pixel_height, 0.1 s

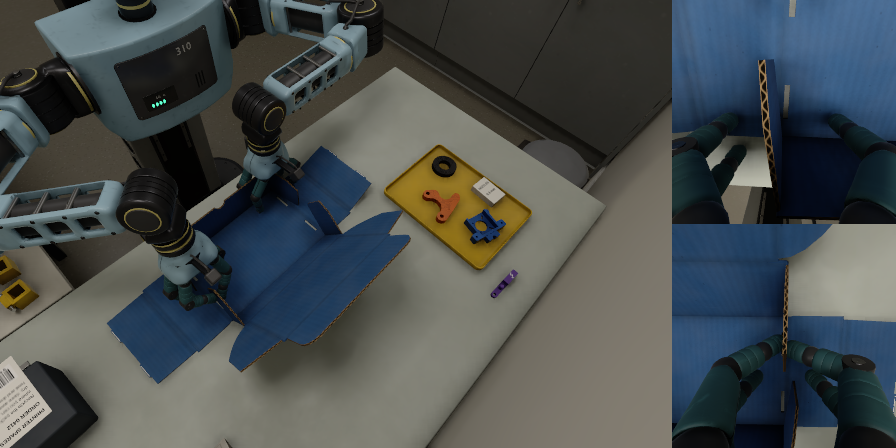R -174 683 266, 20 96 -17, -66 0 -75, 0, tips 21 -5 130, 19 7 122, -19 29 131, -19 -30 131. L -95 724 512, 1 100 -1, -64 -1 -77, 83, tips 18 49 130, 19 -50 130, -19 -47 132, -19 47 132. Base. Camera 739, 5 86 51, 100 -6 0

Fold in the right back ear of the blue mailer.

R205287036501500501500t498520488i500484491m500500500r500501500 L270190006501499502485t501499501i500503501m500500500r500500500 B500500500
